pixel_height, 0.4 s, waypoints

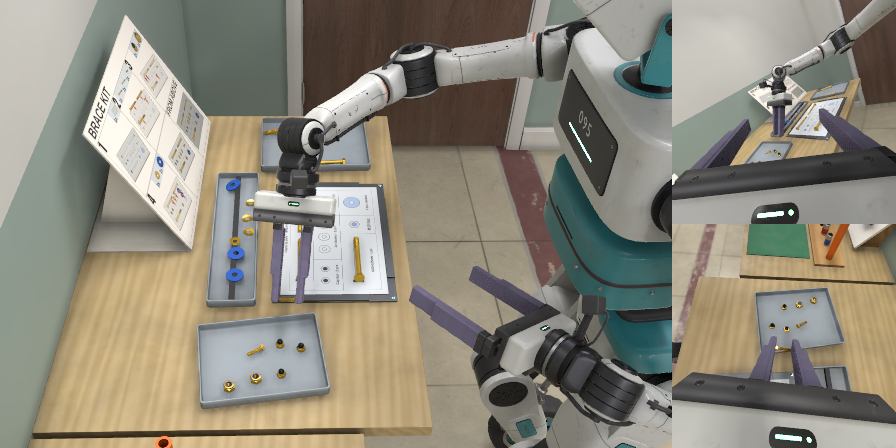R -57 950 902, -7 81 -58, -99 0 12, 28. L 180 803 784, -67 7 73, 71 33 62, 128. Camera 1017, 2 66 75, 100 -2 0

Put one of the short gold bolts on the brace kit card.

R301247075500554500472 L449285214
